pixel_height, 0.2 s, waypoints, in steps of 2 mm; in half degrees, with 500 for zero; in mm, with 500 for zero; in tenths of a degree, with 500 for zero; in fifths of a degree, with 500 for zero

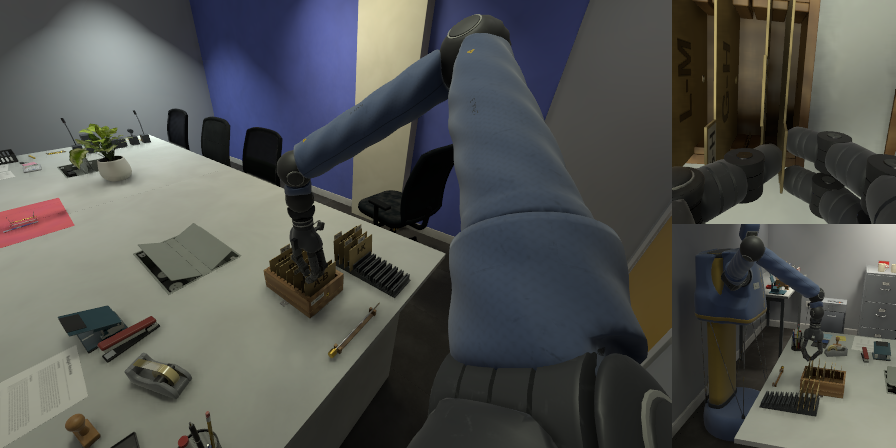R -84 585 661, 5 100 -3, 77 -6 -64, 0, tips 0 -12 176, 15 10 178, -15 9 178. Base. Head -44 31. Camera 1489, 0 52 86, 100 0 0

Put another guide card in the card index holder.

R309268462500500500504t500497500i500504500m500504500 B500500500 E500500
